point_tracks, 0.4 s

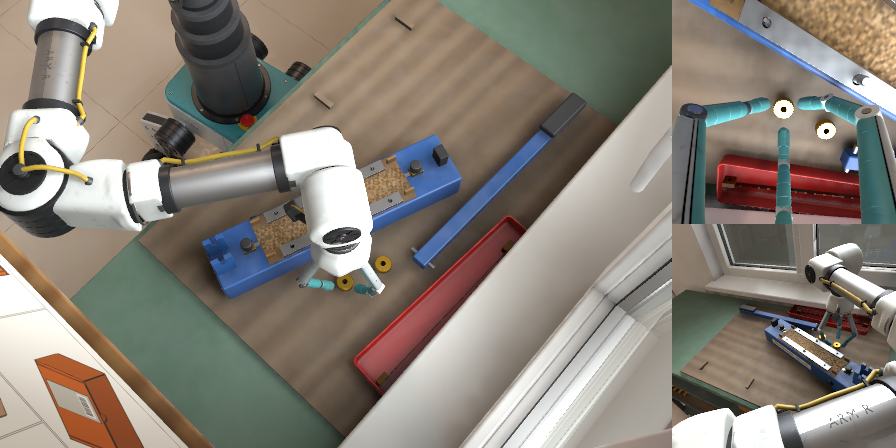R 14 85 1138, 5 36 93, 91 -40 11, 38, tips 0 -25 199, 22 13 200, -22 12 199. Base. Camera 1136, -5 -36 -93
0: (341.1, 253.0, 1.026)
1: (327.2, 284.8, 1.135)
2: (360.7, 269.8, 1.141)
3: (0.000, -0.025, 0.199)
4: (0.022, 0.013, 0.200)
5: (-0.022, 0.012, 0.199)
base: (0.000, 0.000, 0.000)

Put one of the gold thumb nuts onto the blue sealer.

0: (341.5, 257.1, 1.044)
1: (327.9, 288.6, 1.152)
2: (360.6, 273.6, 1.159)
3: (0.000, -0.026, 0.199)
4: (0.022, 0.013, 0.199)
